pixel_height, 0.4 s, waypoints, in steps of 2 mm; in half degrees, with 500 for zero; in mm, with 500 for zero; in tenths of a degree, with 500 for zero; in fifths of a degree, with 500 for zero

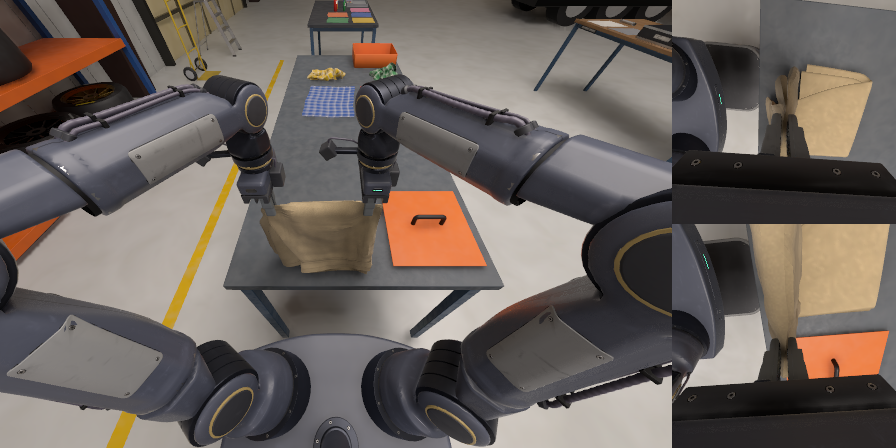R 72 376 337, 0 100 -1, 0 1 100, 8. L -145 376 337, 0 100 0, 0 0 100, 6. Base. Head 0 52. Camera 1459, 0 79 61, 100 0 0

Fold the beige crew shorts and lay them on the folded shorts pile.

R365207528499499500497 L274207528499500500498 B500500500
